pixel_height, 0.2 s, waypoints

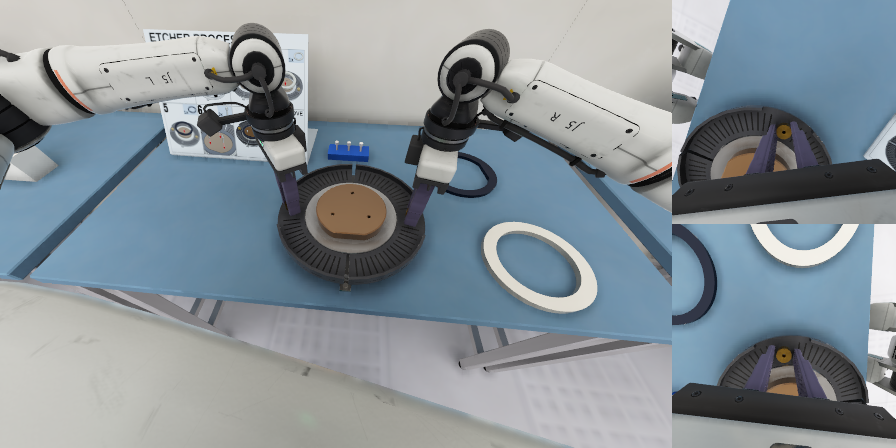R 160 354 303, 0 100 0, -35 0 -94, 34. L -96 354 328, 0 100 0, -49 0 87, 25. Camera 413, 0 79 61, 100 0 0

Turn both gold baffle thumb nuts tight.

R412211059500500500507 L290202059500499500511
